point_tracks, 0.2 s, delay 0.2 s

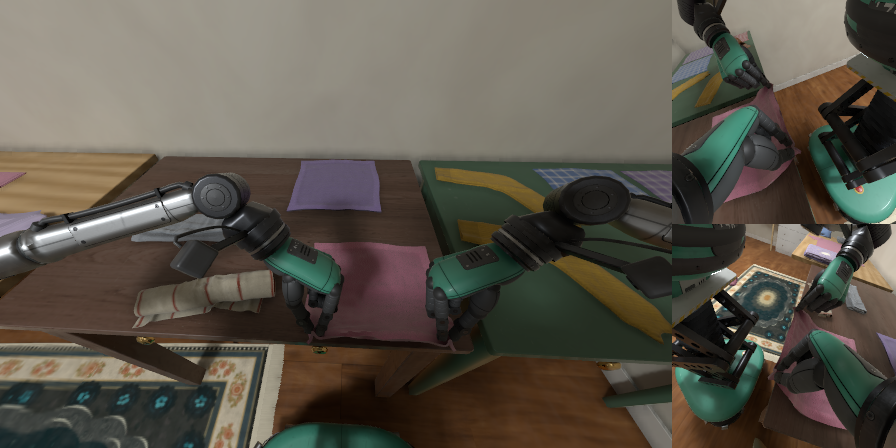R 160 155 321, -2 91 41, -99 -6 8, 0, tips 15 38 125, 16 54 126, 6 45 63, -10 43 56, -22 42 51. L -30 149 331, 0 91 41, -100 -2 3, 0, tips 16 -37 125, 19 -53 126, 7 -45 63, -10 -43 56, -22 -42 51. Base. Head 3 32. Camera 1194, -1 -69 -72
0: (468.3, 260.4, 0.272)
1: (453.9, 332.0, 0.320)
2: (439.4, 330.7, 0.321)
3: (0.015, 0.038, 0.125)
4: (0.016, 0.054, 0.126)
5: (0.006, 0.045, 0.063)
6: (-0.010, 0.043, 0.056)
7: (-0.022, 0.042, 0.051)
10: (311.5, 254.8, 0.282)
11: (308.1, 323.8, 0.332)
12: (321.6, 324.2, 0.331)
13: (0.016, -0.037, 0.125)
14: (0.019, -0.053, 0.126)
15: (0.007, -0.045, 0.063)
16: (-0.010, -0.043, 0.056)
17: (-0.022, -0.042, 0.051)
base: (0.000, 0.000, 0.000)
head: (0.052, 0.557)

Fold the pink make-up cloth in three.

0: (468.3, 259.9, 0.271)
1: (455.1, 333.4, 0.316)
2: (440.4, 332.2, 0.318)
3: (0.016, 0.053, 0.120)
4: (0.018, 0.039, 0.121)
5: (0.006, 0.045, 0.062)
6: (-0.011, 0.043, 0.056)
10: (310.9, 255.2, 0.281)
11: (307.3, 326.1, 0.328)
12: (321.0, 326.6, 0.327)
13: (0.017, -0.052, 0.120)
14: (0.019, -0.038, 0.120)
15: (0.007, -0.045, 0.062)
